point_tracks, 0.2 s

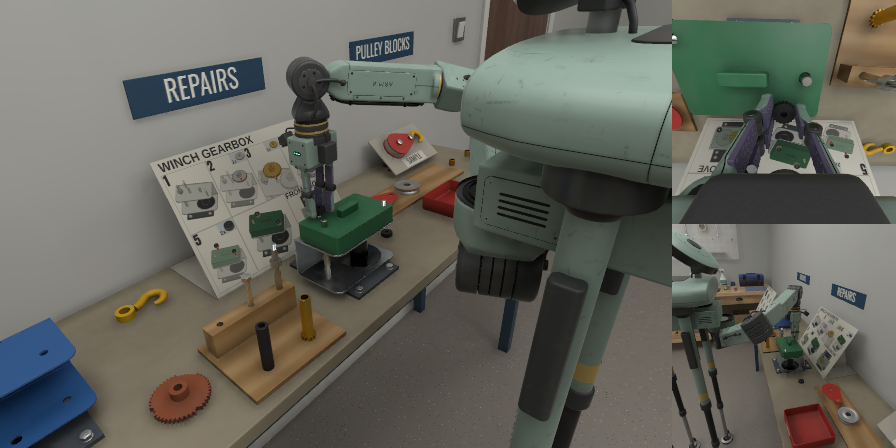R -37 -38 869, 6 88 47, -65 39 -65, 27. Base. Camera 536, -5 -88 -47
0: (312.1, 146.8, 0.813)
1: (324.6, 200.1, 0.884)
2: (308.9, 208.4, 0.854)
base: (0.000, 0.000, 0.000)

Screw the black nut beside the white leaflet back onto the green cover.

0: (312.1, 146.8, 0.813)
1: (325.4, 201.0, 0.880)
2: (308.2, 207.4, 0.858)
